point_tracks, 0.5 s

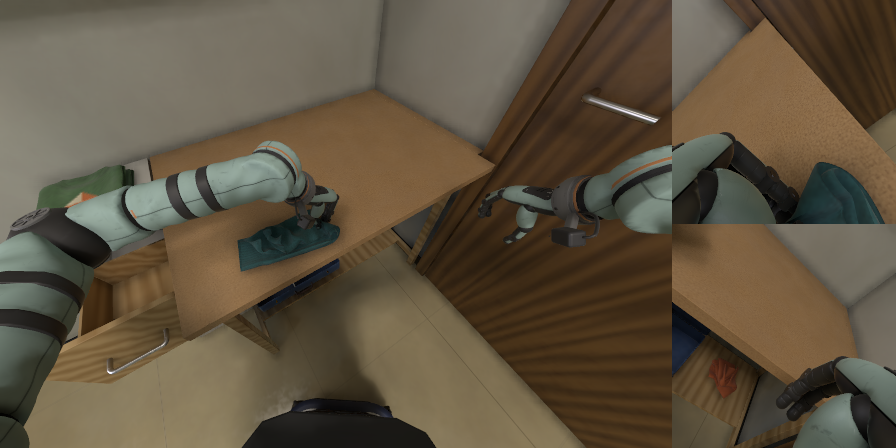R 302 3 423, 2 61 79, -28 -76 59, 49, tips 12 9 104, 17 71 105, 3 70 105. L -25 -7 516, -3 65 76, -71 52 -47, 3, tips 13 -21 105, 17 -36 103, 4 -37 105. Base. Head 3 34. Camera 1205, -2 -61 -79
0: (540.4, 174.9, 0.328)
1: (508.9, 239.2, 0.402)
2: (483.0, 211.2, 0.443)
3: (0.012, 0.009, 0.104)
4: (0.017, 0.071, 0.105)
5: (0.003, 0.070, 0.105)
10: (323.8, 178.1, 0.425)
11: (320.3, 222.5, 0.510)
12: (327.6, 217.4, 0.521)
13: (0.013, -0.021, 0.105)
14: (0.017, -0.036, 0.103)
15: (0.004, -0.037, 0.105)
base: (0.000, 0.000, 0.000)
head: (0.052, 0.600)

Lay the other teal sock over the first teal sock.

0: (540.4, 174.8, 0.327)
1: (508.8, 239.0, 0.402)
2: (483.0, 211.1, 0.443)
3: (0.013, 0.008, 0.104)
10: (279.9, 161.8, 0.356)
11: (288.2, 213.4, 0.447)
12: (297.0, 209.0, 0.454)
13: (0.014, -0.043, 0.098)
14: (0.016, -0.026, 0.098)
15: (0.004, -0.031, 0.102)
head: (0.049, 0.600)
